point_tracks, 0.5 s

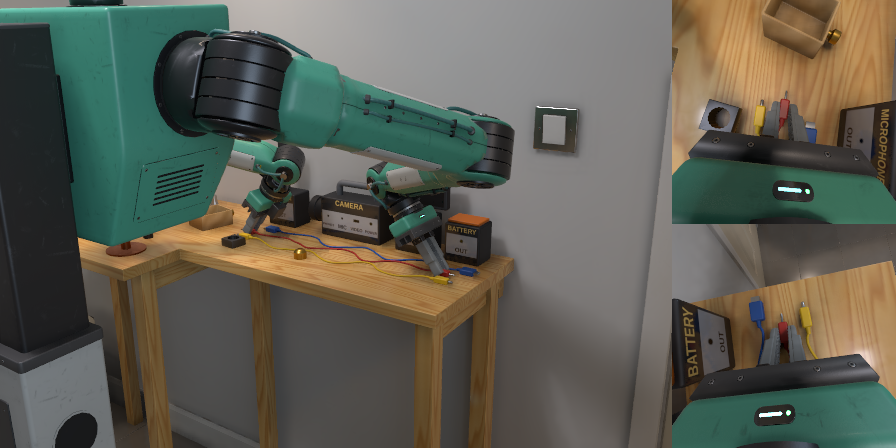R 208 87 1438, 48 87 -9, -60 25 -76, 13. L -203 9 1719, -46 68 57, 58 -26 77, 13. Base. Camera 1396, -2 -95 -30
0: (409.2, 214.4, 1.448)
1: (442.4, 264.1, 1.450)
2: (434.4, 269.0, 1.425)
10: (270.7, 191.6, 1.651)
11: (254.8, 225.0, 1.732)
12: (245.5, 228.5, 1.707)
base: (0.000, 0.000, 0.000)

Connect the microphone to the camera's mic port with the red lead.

0: (385.0, 177.2, 1.423)
1: (419.5, 226.2, 1.435)
2: (416.6, 229.2, 1.417)
10: (260.2, 159.0, 1.604)
11: (249.0, 194.2, 1.691)
12: (241.8, 195.8, 1.679)
